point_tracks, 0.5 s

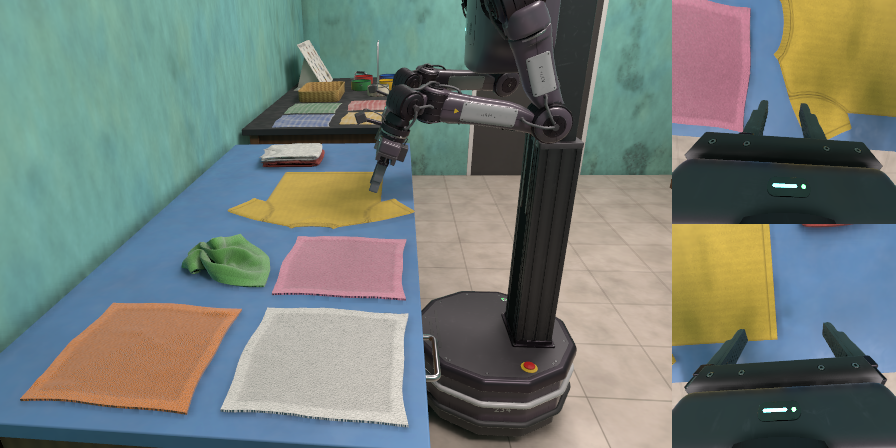R 139 -271 1630, -38 82 42, 10 -41 91, 110. L 95 -100 1225, -30 86 42, 11 -41 91, 45. Base. Camera 1285, -4 -91 -41
0: (393.3, 106.3, 1.580)
1: (377.0, 145.5, 1.571)
2: (378.0, 135.2, 1.689)
10: (390.8, 137.2, 1.175)
11: (374.2, 178.1, 1.255)
12: (373.3, 186.9, 1.196)
base: (0.000, 0.000, 0.000)

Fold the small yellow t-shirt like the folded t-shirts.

0: (394.8, 114.4, 1.553)
1: (377.6, 152.1, 1.560)
2: (378.3, 144.6, 1.643)
10: (409.6, 138.4, 1.224)
11: (389.9, 176.9, 1.303)
12: (389.7, 185.0, 1.247)
